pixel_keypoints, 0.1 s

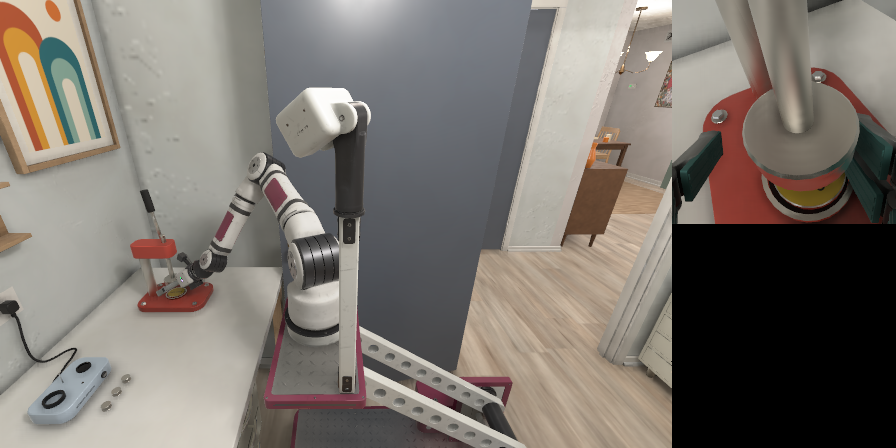R -604 232 1143, -79 44 42, 36 -22 91, 87. Camera 726, 0 -92 -40

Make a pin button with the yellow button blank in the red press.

R355574499
